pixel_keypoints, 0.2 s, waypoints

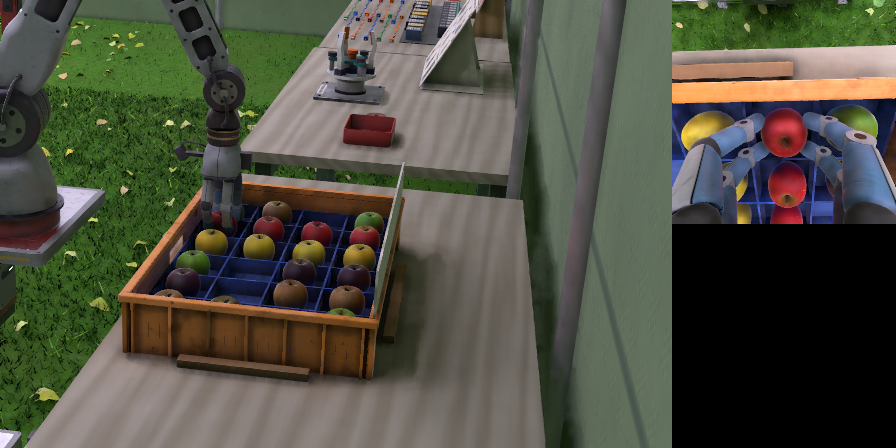R -211 -8 2029, -5 94 35, 13 -34 93, 40, tips 19 -28 146, 18 28 146, -18 26 146, -18 -25 146. Base. Camera 797, 6 -93 -35

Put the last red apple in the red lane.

R387402500383500504388487497t500517495i500476492m500474490r500526490 B500501500
